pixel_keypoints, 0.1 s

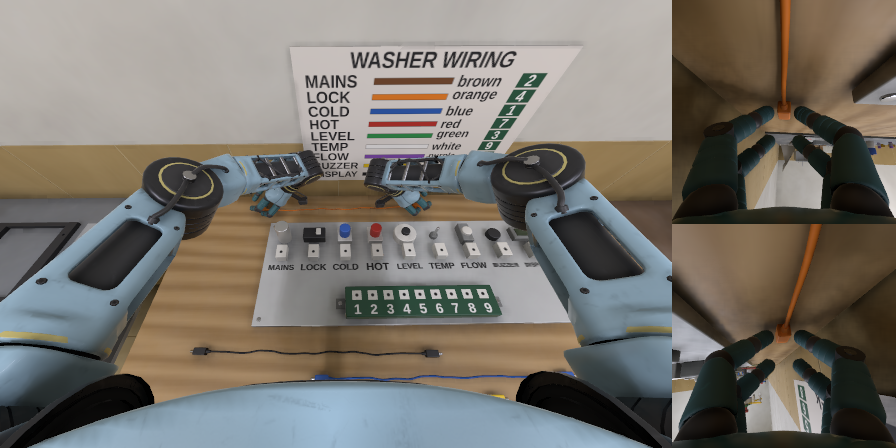R 265 -71 702, 71 22 67, -18 -86 47, 20, tips 19 -18 131, 19 18 131, -19 18 131, -19 -18 131. L -234 -58 692, -73 38 57, 1 83 -55, 20, tips 19 18 131, 19 -18 131, -19 -18 131, -19 18 131. Base. Camera 559, 0 -58 -81

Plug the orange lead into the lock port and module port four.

R563446500584471503582459497t500504500i500495500m500495500r500505500 L447443500423476504425465496t500496500i500505500m500505500r500495500 B500500500
